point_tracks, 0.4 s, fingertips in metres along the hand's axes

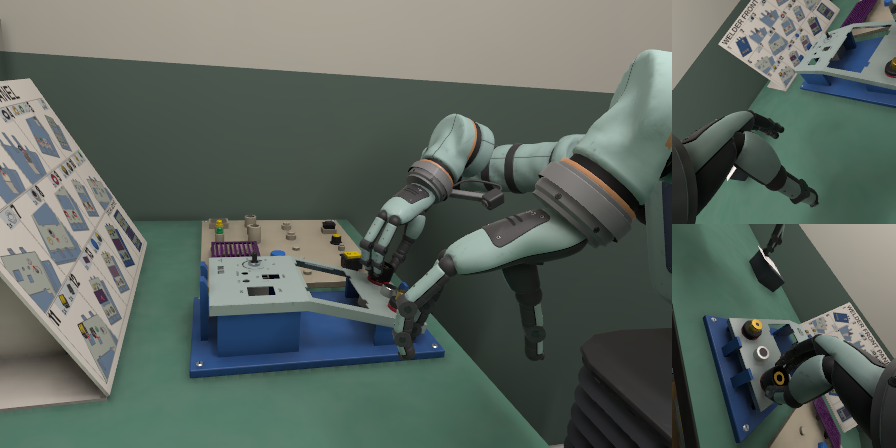R 64 55 655, -30 93 23, -68 -4 -73, 25, tips 13 22 104, 20 59 105, 5 60 105. L 102 91 376, -7 95 30, 100 7 1, 81, tips 13 10 103, 17 -88 105, 3 -88 105. Base. Camera 294, 7 -95 -29
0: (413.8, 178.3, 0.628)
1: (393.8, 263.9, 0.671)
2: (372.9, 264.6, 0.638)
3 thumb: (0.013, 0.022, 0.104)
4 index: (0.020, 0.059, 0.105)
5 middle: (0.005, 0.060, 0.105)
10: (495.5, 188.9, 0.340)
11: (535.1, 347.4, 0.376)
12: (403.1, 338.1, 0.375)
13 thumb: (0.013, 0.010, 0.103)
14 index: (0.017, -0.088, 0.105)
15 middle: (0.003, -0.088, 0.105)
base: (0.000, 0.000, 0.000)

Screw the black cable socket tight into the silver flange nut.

0: (412.9, 178.1, 0.628)
1: (393.1, 267.1, 0.656)
2: (371.6, 260.9, 0.653)
3 thumb: (0.014, 0.035, 0.101)
4 index: (0.019, 0.053, 0.104)
5 middle: (0.005, 0.052, 0.103)
10: (495.1, 189.8, 0.339)
11: (534.8, 348.4, 0.375)
12: (402.7, 339.0, 0.375)
